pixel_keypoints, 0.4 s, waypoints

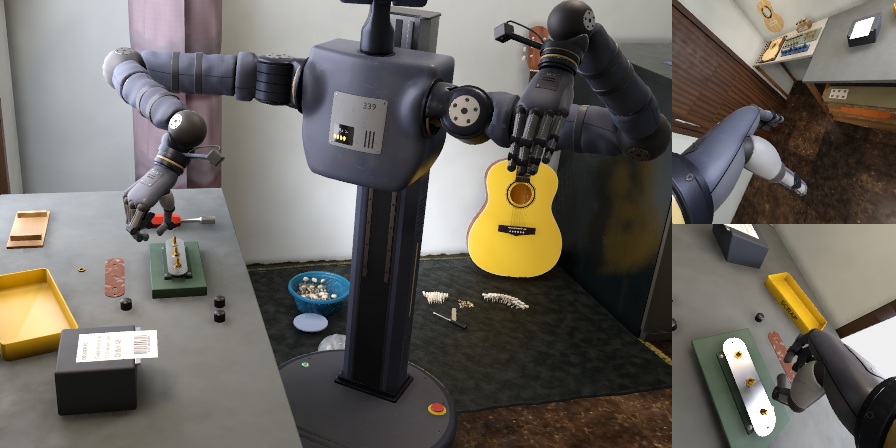R -352 29 1550, -6 91 41, -65 28 -71, 9, tips 17 30 106, 18 64 108, 7 43 74, -10 40 66, -21 40 59. L 301 -109 1280, -6 91 40, 45 -33 83, 96, tips 15 12 123, 21 -106 124, 4 -106 125, -13 -107 122, -28 -104 102. Camera 740, 6 -91 -40

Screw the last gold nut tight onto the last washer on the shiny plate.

R286432497292515500286525493t500500500i499500500m500500501r500500500l500499501 L699285500
